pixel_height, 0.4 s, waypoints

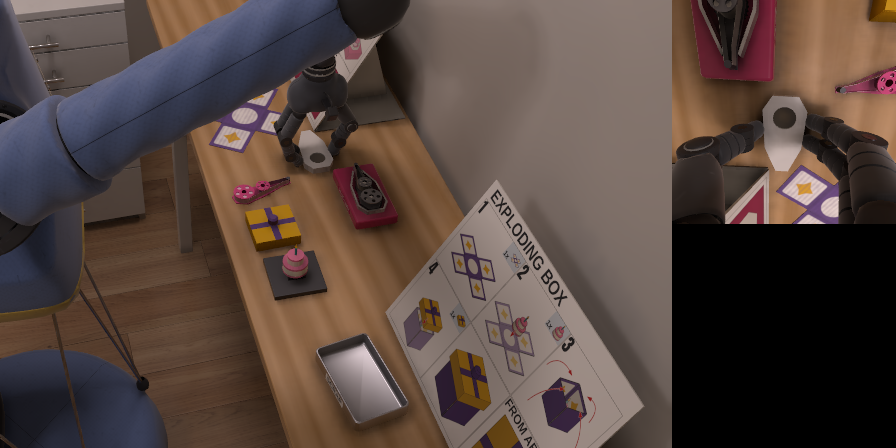R 38 1217 1417, 1 100 0, -96 1 -29, 51, tips 0 -37 177, 15 37 178, -15 35 178. Base. Camera 1239, 5 71 71, 100 -6 0

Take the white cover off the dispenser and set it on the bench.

R314148022500500500517t500492500i500511500m500508500 B500500500
